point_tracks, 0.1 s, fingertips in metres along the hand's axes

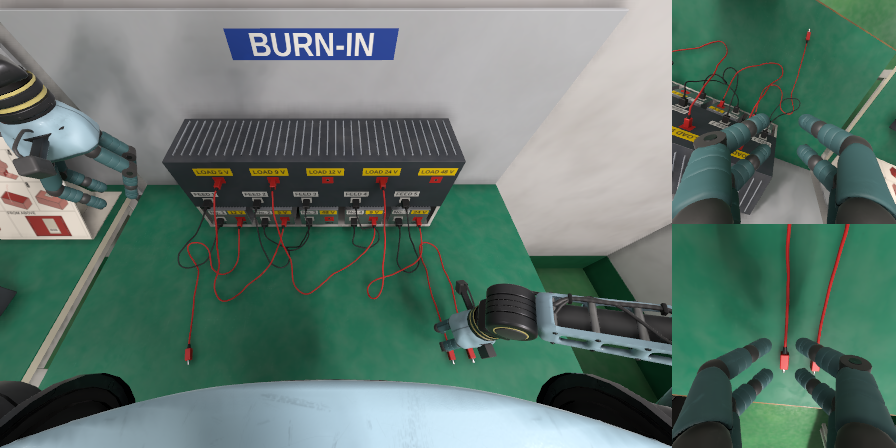R 270 258 581, 0 55 84, 99 -11 8, 23, tips 19 -20 131, 19 19 131, -19 20 131, -19 -20 131. L -349 -56 399, 0 55 83, -91 35 -23, 28, tips 18 22 131, 19 -22 131, -19 -22 131, -19 22 131. Base. Head 0 57. Camera 686, 0 -55 -84
0: (478.6, 324.7, 0.480)
1: (444.6, 337.4, 0.579)
2: (462.7, 334.7, 0.582)
3 thumb: (0.019, -0.020, 0.131)
4 index: (0.019, 0.019, 0.131)
5 middle: (-0.019, 0.020, 0.131)
6 ring: (-0.019, -0.020, 0.131)
10: (38.1, 118.8, 0.299)
11: (95.2, 192.1, 0.394)
12: (129.4, 182.3, 0.405)
13 thumb: (0.018, 0.022, 0.131)
14 index: (0.019, -0.022, 0.131)
15 middle: (-0.019, -0.022, 0.131)
16 ring: (-0.019, 0.022, 0.131)
base: (0.000, 0.000, 0.000)
head: (-0.001, 0.988)

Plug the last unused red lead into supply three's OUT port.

0: (477.4, 328.3, 0.484)
1: (443.6, 339.6, 0.584)
2: (462.1, 338.3, 0.586)
6 ring: (-0.019, -0.021, 0.131)
10: (38.3, 118.8, 0.299)
11: (95.2, 192.0, 0.394)
12: (129.6, 182.2, 0.405)
